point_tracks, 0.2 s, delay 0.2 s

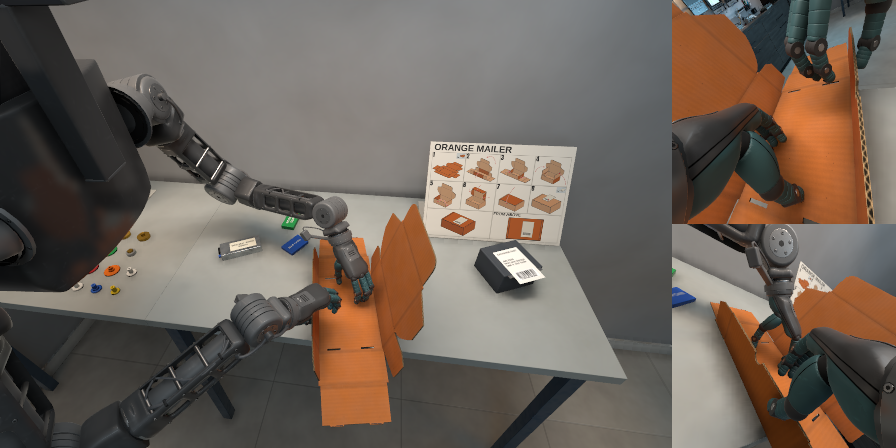R -42 210 801, 21 58 79, 69 -66 30, 37, tips 17 20 124, 21 69 125, 4 75 124, -13 74 122. L 34 180 917, -2 78 62, -61 -50 61, 68, tips 15 -7 125, 21 -88 126, 3 -91 125, -12 -89 122. Base. Camera 1607, -2 -75 -66
0: (303.3, 289.7, 0.706)
1: (308.9, 319.5, 0.792)
2: (325.6, 302.1, 0.809)
3: (0.017, 0.020, 0.124)
4: (0.021, 0.069, 0.125)
5: (0.004, 0.075, 0.124)
6: (-0.013, 0.074, 0.122)
10: (349.4, 256.9, 0.843)
11: (337.6, 278.9, 0.944)
12: (358.0, 298.6, 0.891)
13: (0.015, -0.007, 0.125)
14: (0.021, -0.088, 0.126)
15: (0.003, -0.091, 0.125)
16: (-0.012, -0.089, 0.122)
base: (0.000, 0.000, 0.000)

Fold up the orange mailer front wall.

0: (312.2, 283.0, 0.727)
1: (306.4, 317.5, 0.803)
2: (330.1, 304.3, 0.823)
3: (0.014, 0.012, 0.125)
4: (0.021, 0.078, 0.125)
5: (0.004, 0.075, 0.125)
6: (-0.013, 0.075, 0.122)
10: (348.7, 258.6, 0.847)
11: (336.1, 279.7, 0.949)
12: (356.8, 300.3, 0.895)
13: (0.016, -0.004, 0.125)
15: (0.005, -0.089, 0.126)
